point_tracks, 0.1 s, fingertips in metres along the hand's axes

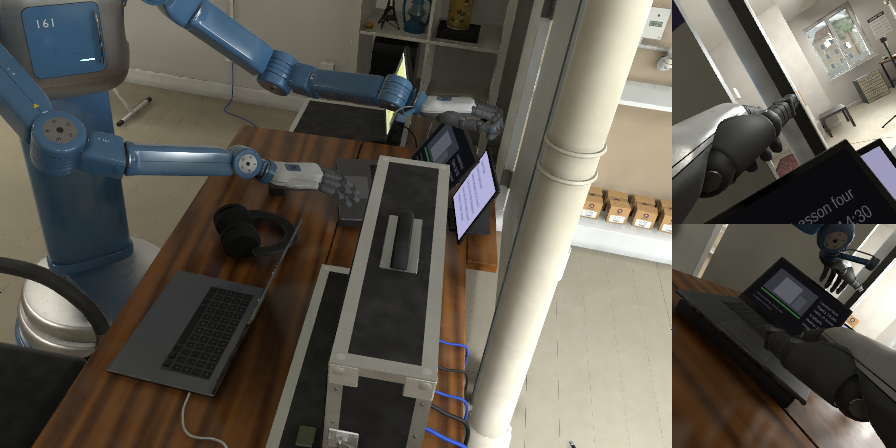R -55 -48 1831, 31 71 64, 92 -40 1, 34, tips 97 124 123, 44 174 162, 8 185 171, -28 175 164, -62 148 141. L 391 -208 1797, 54 79 30, -83 41 38, 0, tips 92 -136 113, 33 -114 149, 7 -119 158, -19 -112 150, -45 -97 129. Camera 1075, 6 -81 -58
0: (300.9, 173.6, 1.755)
1: (306.5, 209.6, 1.831)
2: (324.1, 201.9, 1.831)
3 thumb: (0.097, 0.124, 0.123)
4 index: (0.044, 0.174, 0.162)
5 middle: (0.008, 0.185, 0.171)
6 ring: (-0.028, 0.175, 0.164)
7 little: (-0.062, 0.148, 0.141)
10: (455.6, 111.1, 1.761)
11: (473.1, 149.3, 1.801)
12: (479.7, 146.0, 1.793)
13 thumb: (0.092, -0.136, 0.113)
14 index: (0.033, -0.114, 0.149)
15 middle: (0.007, -0.119, 0.158)
16 ring: (-0.019, -0.112, 0.150)
17 little: (-0.045, -0.097, 0.129)

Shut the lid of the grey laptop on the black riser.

0: (300.3, 176.9, 1.758)
1: (306.0, 212.8, 1.835)
2: (323.5, 205.1, 1.835)
6 ring: (-0.028, 0.174, 0.164)
7 little: (-0.063, 0.147, 0.142)
10: (455.5, 111.1, 1.762)
11: (473.0, 149.2, 1.801)
12: (479.6, 145.9, 1.794)
15 middle: (0.007, -0.120, 0.158)
